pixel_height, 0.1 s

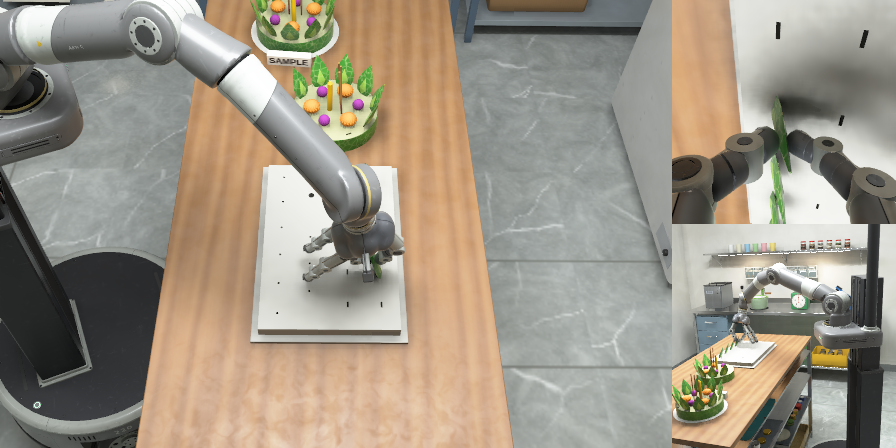R 86 1210 833, 18 96 21, -98 18 0, 4, tips 0 -16 176, 30 123 158, 0 12 178, -30 121 161. Base. Camera 1293, 1 80 60, 100 -1 0

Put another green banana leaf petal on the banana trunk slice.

R371256084500500500496t500508496i500492506m500489495r500493505
